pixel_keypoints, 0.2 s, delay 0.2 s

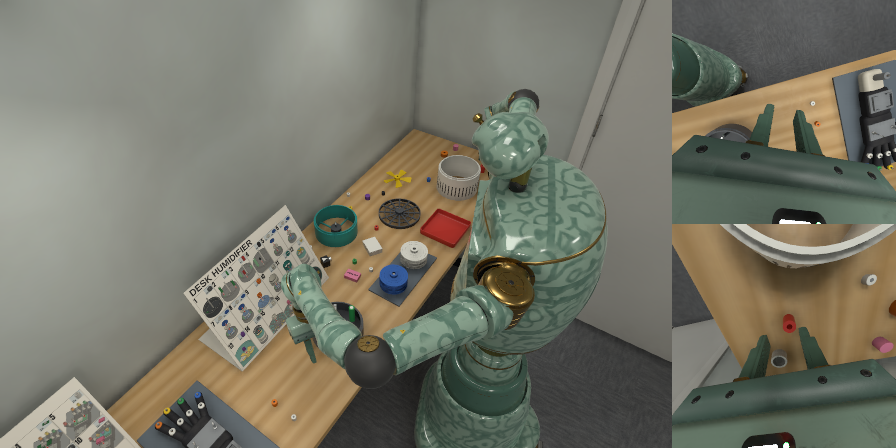R 617 -266 1932, 7 71 70, -81 -37 46, 41. L -39 321 1166, 19 89 42, -91 32 -27, 28. Base. Camera 1251, -6 -72 -69

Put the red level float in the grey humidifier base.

R649373514 L473634500 B500500500
